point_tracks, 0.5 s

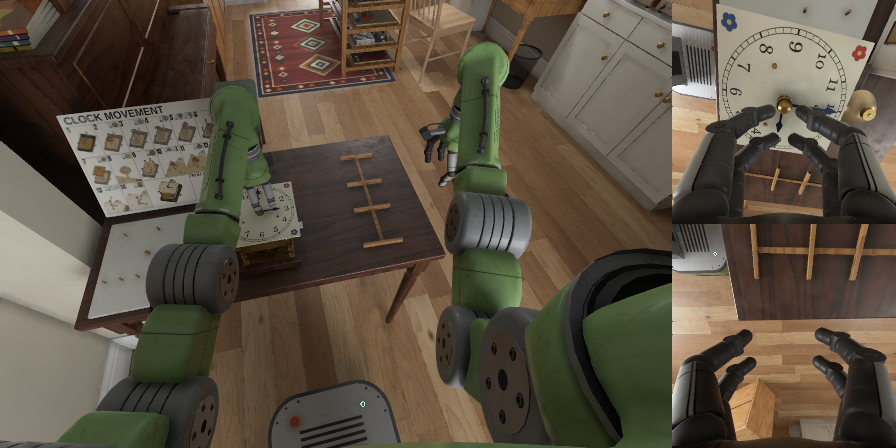R 270 -140 743, 0 57 82, -22 -80 55, 70, tips 19 -43 147, 18 43 147, -18 43 147, -18 -43 147. L -187 -64 740, 0 57 82, -38 -76 52, 21, tips 19 20 146, 18 -17 146, -18 -13 145, -18 13 145. Base. Camera 747, 0 -57 -82
0: (457.3, 128.6, 0.644)
1: (448.6, 180.6, 0.718)
2: (433.9, 156.0, 0.768)
3: (0.019, -0.043, 0.147)
4: (0.018, 0.043, 0.147)
5: (-0.018, 0.043, 0.147)
6: (-0.018, -0.043, 0.147)
10: (249.9, 163.1, 0.641)
11: (259.2, 192.1, 0.751)
12: (263.2, 203.8, 0.729)
13: (0.019, 0.020, 0.146)
14: (0.018, -0.017, 0.146)
15: (-0.018, -0.013, 0.145)
16: (-0.018, 0.013, 0.145)
base: (0.000, 0.000, 0.000)

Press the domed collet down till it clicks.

0: (457.2, 128.6, 0.644)
1: (448.5, 180.6, 0.718)
2: (433.8, 156.0, 0.767)
10: (249.5, 161.9, 0.638)
11: (259.2, 192.0, 0.746)
12: (262.7, 202.2, 0.727)
13: (0.019, 0.016, 0.146)
14: (0.018, -0.015, 0.147)
15: (-0.018, -0.015, 0.146)
16: (-0.018, 0.015, 0.146)
